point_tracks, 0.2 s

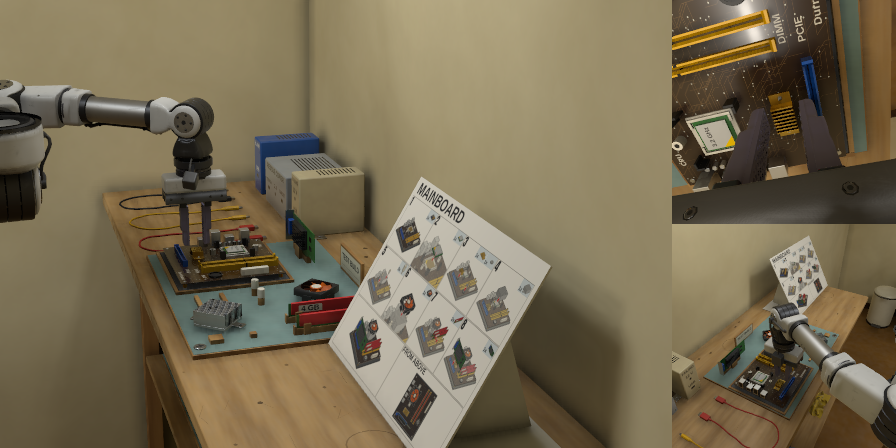R -257 25 2059, 0 95 31, -96 9 -27, 26. Camera 728, 0 -95 -31
0: (192.7, 173.4, 2.022)
1: (207.3, 235.3, 2.066)
2: (182.7, 237.5, 2.053)

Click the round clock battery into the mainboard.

0: (193.0, 175.7, 1.972)
1: (208.2, 239.3, 2.014)
2: (182.7, 241.0, 2.005)
